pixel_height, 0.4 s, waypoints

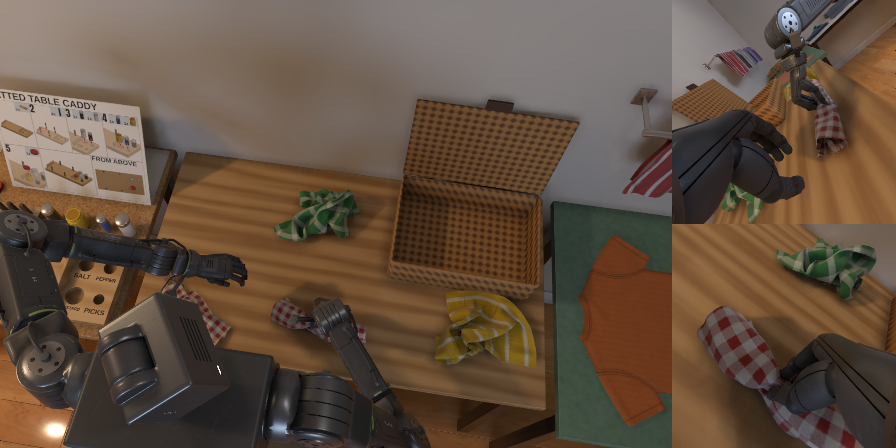R -47 1373 414, -24 93 -28, 9 31 95, 0, tips 16 33 104, 18 45 106, 2 38 103, -10 34 100, -23 40 92. L -244 1289 492, 31 95 1, -95 31 -3, 27, tips 13 -20 104, 17 -59 105, 3 -59 105, -10 -59 102, -23 -61 92. Base. Camera 1420, 1 89 45, 100 -1 0

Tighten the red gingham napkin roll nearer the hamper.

R315316032515499496500t502533480i498476488m502494496r500500500l500500500 L233282132499499500501t500501500i500499500m500500500r500500500l501501500 B500500500
